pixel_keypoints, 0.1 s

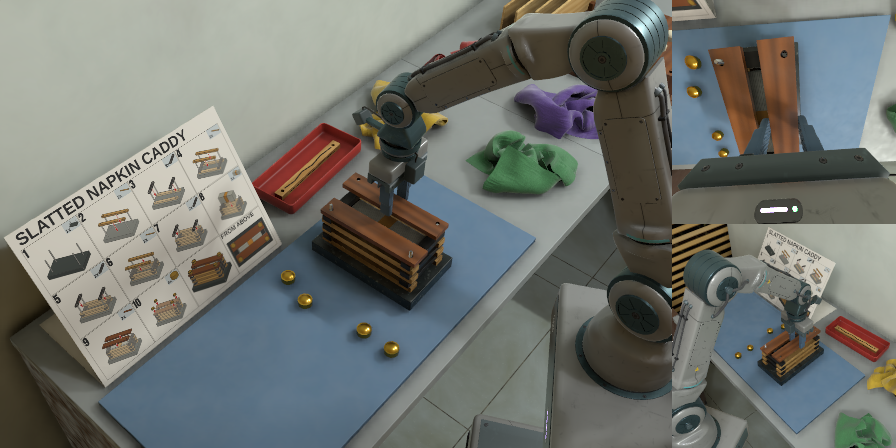R 105 -41 1336, -1 68 73, 64 -56 53, 39. Base. Camera 1091, 0 -68 -73

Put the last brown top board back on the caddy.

R562397507548483509565460505 B500500500
